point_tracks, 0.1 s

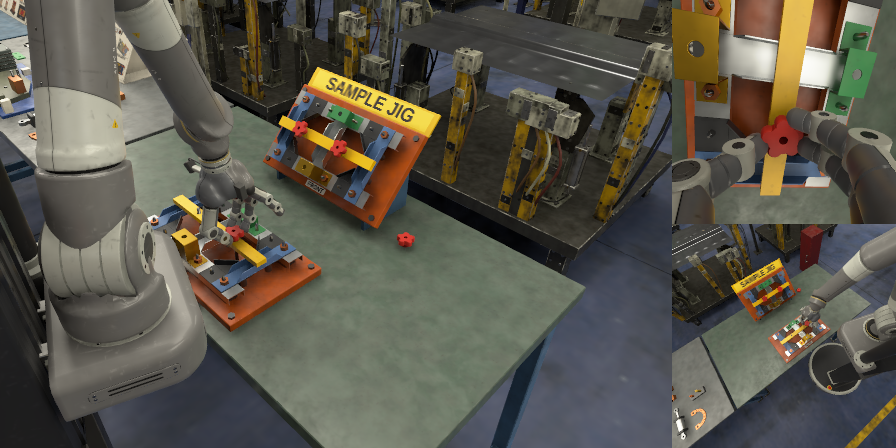R -214 13 1138, 8 72 69, 64 -57 52, 27, tips 0 -27 175, 30 11 178, 0 23 178, -30 102 174. Base. Camera 812, 1 -80 -60
0: (222.4, 186.1, 1.056)
1: (226.7, 235.6, 1.126)
2: (243.0, 223.0, 1.150)
3: (0.000, -0.027, 0.175)
4: (0.030, 0.011, 0.178)
5: (0.000, 0.023, 0.178)
6: (-0.030, 0.102, 0.174)
base: (0.000, 0.000, 0.000)

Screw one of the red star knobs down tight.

0: (219.0, 184.6, 1.058)
1: (226.3, 232.5, 1.131)
2: (240.3, 226.6, 1.141)
3: (0.000, -0.006, 0.167)
4: (0.030, -0.007, 0.170)
5: (0.000, 0.006, 0.172)
6: (-0.030, 0.099, 0.175)
